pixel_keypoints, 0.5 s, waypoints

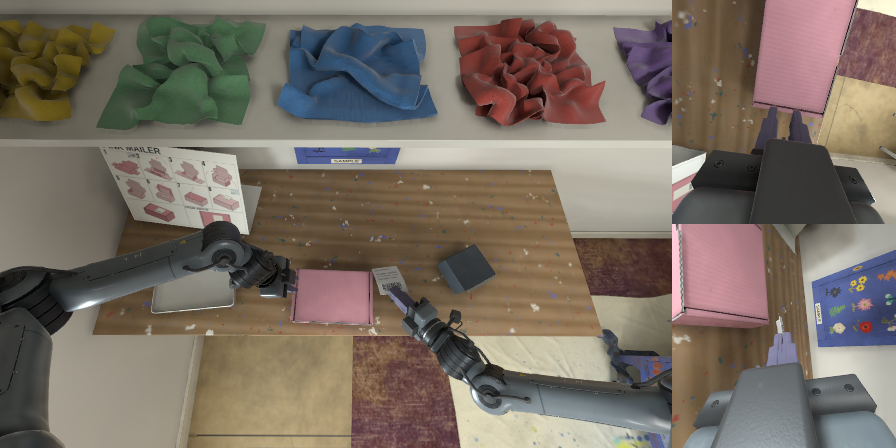R 158 184 752, -52 -51 69, -6 -78 -62, 0. L -120 163 763, 27 36 89, -3 93 -37, 20. Base. Camera 936, 0 -36 -93

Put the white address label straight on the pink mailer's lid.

R525670485504614487505610494 L434575500 B500500500
